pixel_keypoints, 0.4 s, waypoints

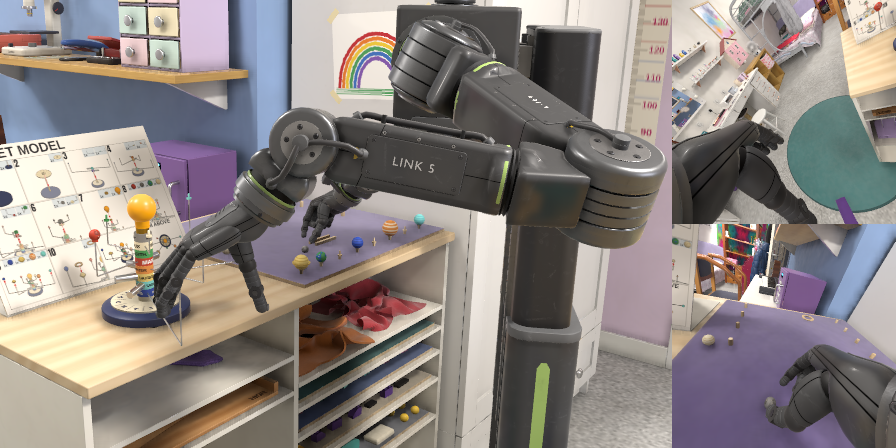R -58 24 1681, -42 91 6, -44 -26 86, 16, tips 12 19 104, 12 60 105, 5 36 62, -8 34 55, -18 34 49. L -129 84 831, -2 96 27, 100 1 4, 81, tips 13 10 103, 18 -89 104, 3 -90 105, -11 -90 102, -24 -88 86. Base. Camera 525, 2 -96 -27

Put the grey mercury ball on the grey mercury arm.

R492456504471535506466529503t500504500i500496500m500500499r500500500l501499501 L376452500 B500500500
